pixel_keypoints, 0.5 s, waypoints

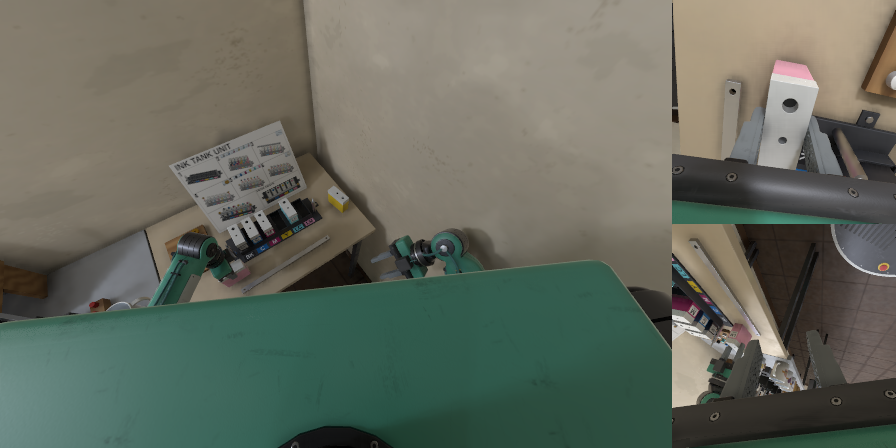R 131 129 665, -67 39 63, 48 87 -2, 44. L -366 164 779, 1 49 87, -60 -69 40, 36. Base. Head -6 61. Camera 828, 0 -49 -87

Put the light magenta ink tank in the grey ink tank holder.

R579545500 L375542459391559456393566473 B500500500 E500500
